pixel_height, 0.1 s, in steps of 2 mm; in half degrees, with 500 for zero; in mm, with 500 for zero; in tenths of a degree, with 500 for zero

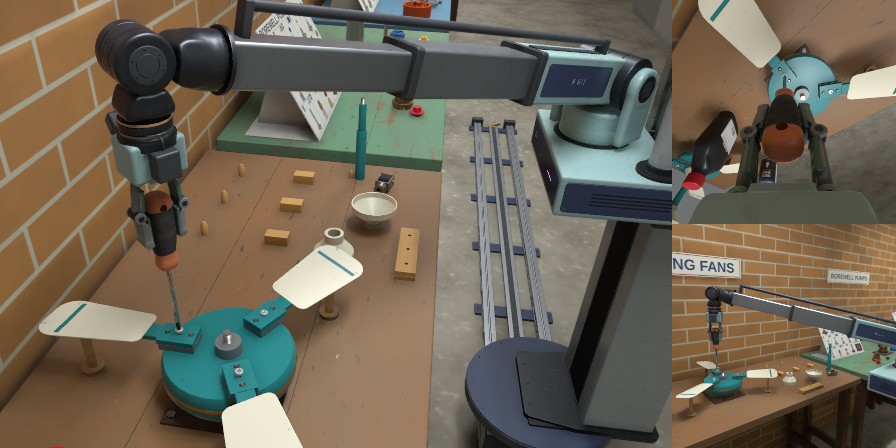R -219 445 672, -1 100 0, 74 1 67, 34. Base. Camera 1601, 1 54 84, 100 -2 0

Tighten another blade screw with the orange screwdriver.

R162229577500568499491 B500500500
